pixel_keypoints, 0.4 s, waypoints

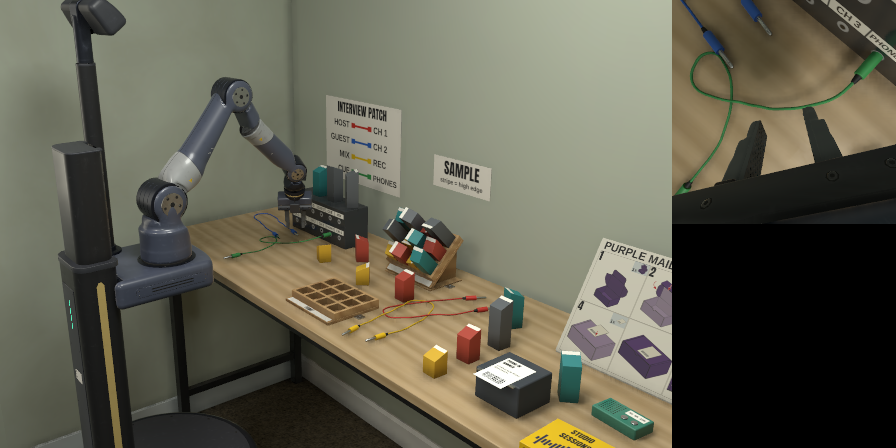R -136 -1 2532, -1 79 61, 100 -2 4, 40. Base. Camera 884, -1 -95 -31

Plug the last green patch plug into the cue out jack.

R451456496438502489455498499 B500500500
